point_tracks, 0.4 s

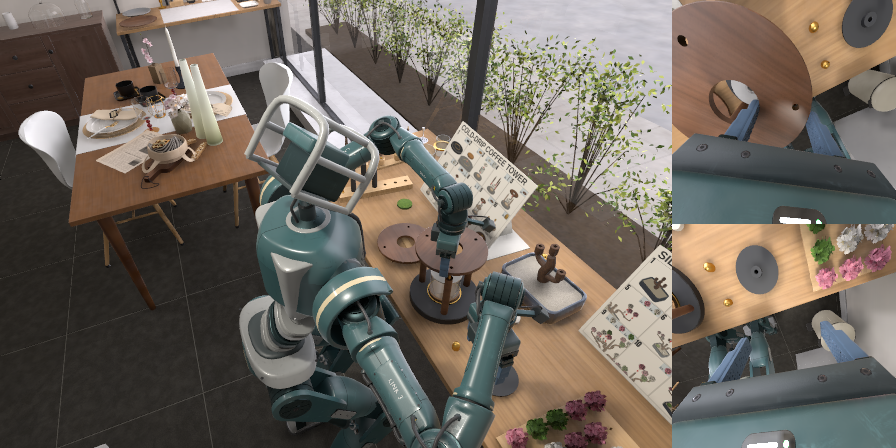R 313 277 926, 7 75 66, 27 62 -74, 97. L 285 99 1139, 7 75 65, -36 63 -69, 65. Base. Camera 1053, -7 -75 -66
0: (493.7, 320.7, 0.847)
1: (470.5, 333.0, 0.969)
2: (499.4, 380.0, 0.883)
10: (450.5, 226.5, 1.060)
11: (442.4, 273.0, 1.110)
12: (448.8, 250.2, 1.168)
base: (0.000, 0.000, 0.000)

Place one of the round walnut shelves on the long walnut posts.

0: (493.6, 320.7, 0.847)
1: (470.4, 333.0, 0.969)
2: (499.3, 380.0, 0.883)
10: (450.2, 228.9, 1.065)
11: (442.6, 273.7, 1.118)
12: (448.2, 253.5, 1.169)
